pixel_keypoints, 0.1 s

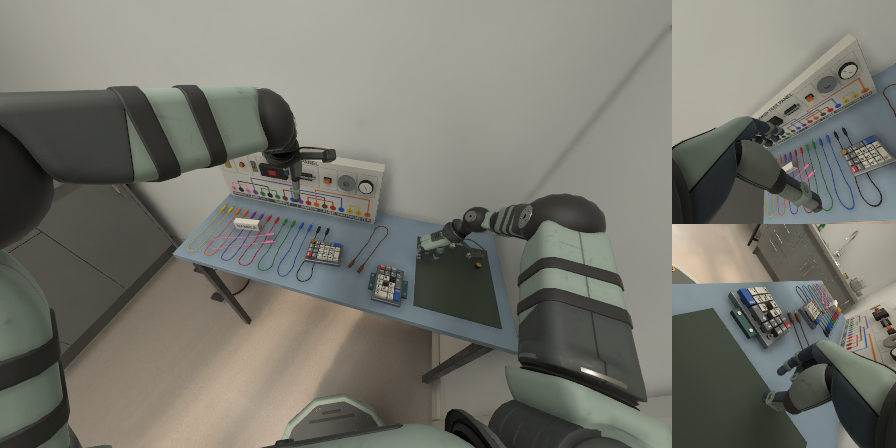R 299 113 742, 7 69 72, -99 -5 15, 15, tips 12 20 105, 13 59 106, 6 37 62, -8 34 56. L -93 -94 528, 0 68 73, 13 73 -68, 81, tips 13 10 103, 18 -89 104, 3 -89 105, -11 -90 102. Base. Camera 684, 0 -68 -73

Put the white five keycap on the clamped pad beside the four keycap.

R609504526603543516592537527t500499500i500500500m500500500r500500500 L452365501 B500500500
